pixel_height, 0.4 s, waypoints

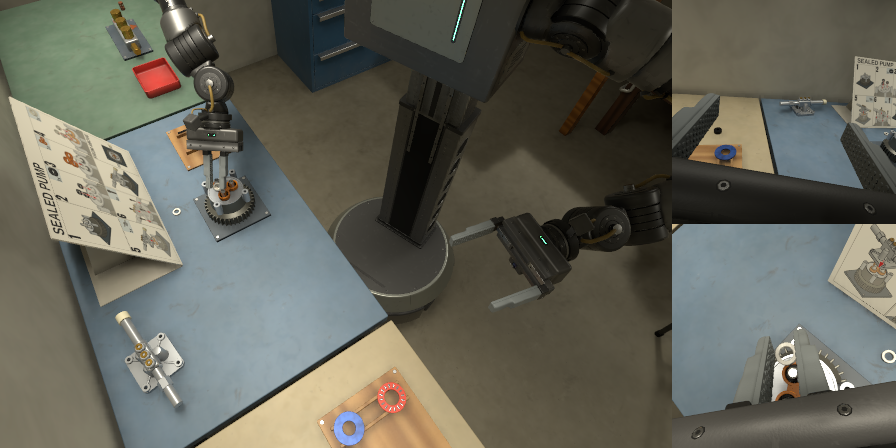R -260 721 564, -5 73 -68, -100 -1 7, 19. L 223 564 275, -94 7 -33, -32 5 94, 110. Base. Camera 868, 1 84 54, 100 -1 0

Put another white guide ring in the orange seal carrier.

R219184121500499500497 L476270304 B499500500
